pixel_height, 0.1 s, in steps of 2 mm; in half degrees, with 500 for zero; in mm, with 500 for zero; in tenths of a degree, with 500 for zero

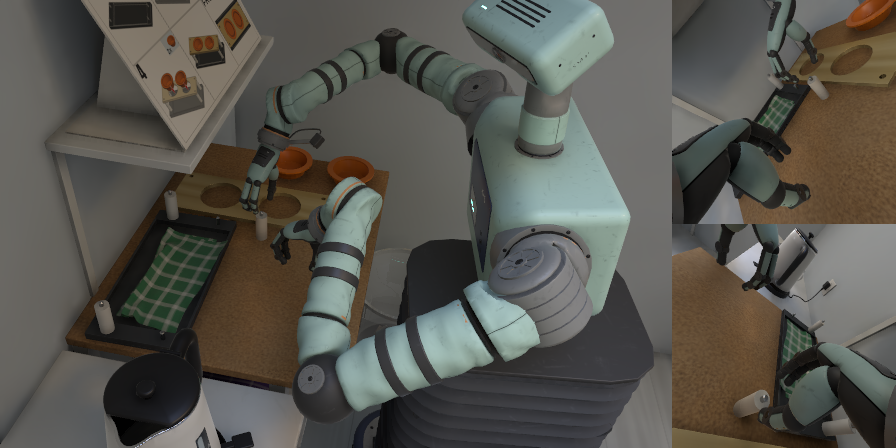R -95 777 979, 0 100 0, -55 0 -84, 39, tips 13 13 104, 18 65 106, 4 65 105. L -12 771 805, 0 100 0, 90 0 -43, 40, tips 13 -13 104, 18 -65 105, 3 -65 105. Base. Camera 1692, 5 64 76, 100 -7 0

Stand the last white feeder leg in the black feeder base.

R261201458500500500499t500500500i500500500m500500500 L317247460501515499499t500500500i500500500m500500500 B500500500
